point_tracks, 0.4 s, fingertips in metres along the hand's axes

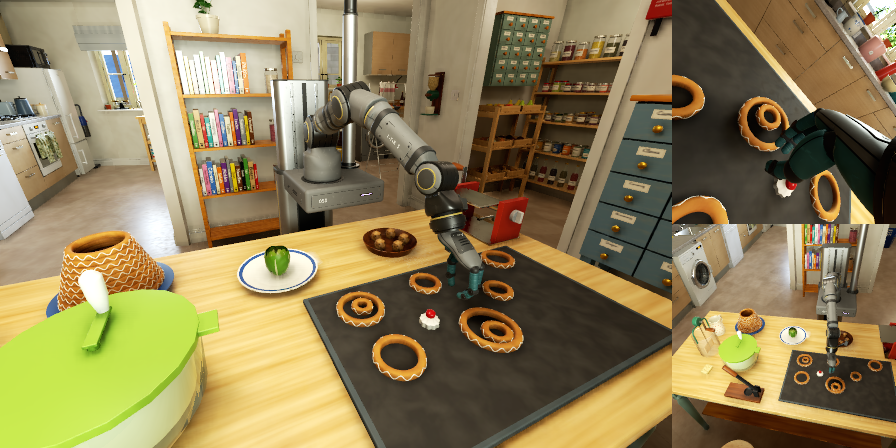R 239 123 586, -4 86 50, 41 47 -78, 20, tips 13 23 104, 17 56 105, 4 56 105. Base. Camera 433, -1 -91 -41
0: (473.7, 233.9, 0.526)
1: (449.7, 279.4, 0.602)
2: (464.7, 292.4, 0.570)
3 thumb: (0.013, 0.023, 0.104)
4 index: (0.017, 0.056, 0.105)
5 middle: (0.004, 0.056, 0.105)
base: (0.000, 0.000, 0.000)

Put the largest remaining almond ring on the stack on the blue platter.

0: (489.9, 242.0, 0.528)
1: (463.7, 286.6, 0.603)
2: (480.4, 299.7, 0.572)
3 thumb: (0.012, 0.024, 0.104)
